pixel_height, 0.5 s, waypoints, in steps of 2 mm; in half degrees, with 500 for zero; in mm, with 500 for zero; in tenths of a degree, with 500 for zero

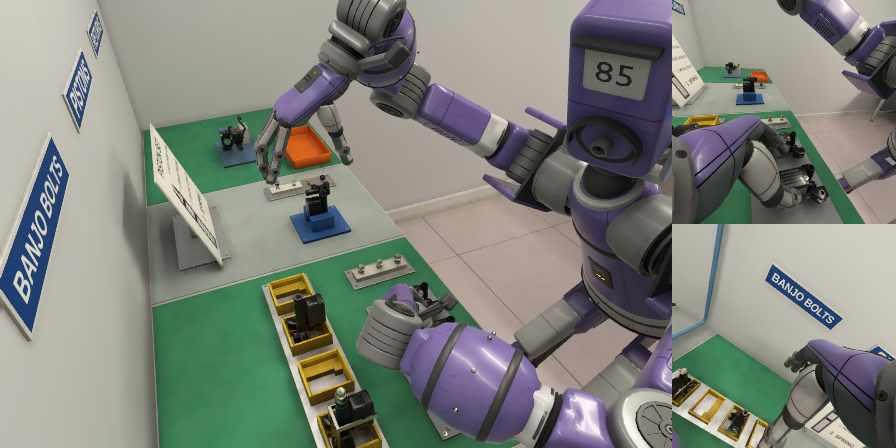R -52 309 562, 0 100 0, -93 0 -36, 96, tips 15 -12 123, 21 106 124, 4 106 125, -13 107 122. L 135 590 508, 58 79 22, 36 0 -93, 54, tips 15 -12 125, 24 -82 125, 6 -81 125, -10 -40 66. Base. Camera 1491, -2 59 80, 100 4 0

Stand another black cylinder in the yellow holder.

R308165591500500500500 L434331431500500500482t500491500i500510500m500510500r500500500 B500500500
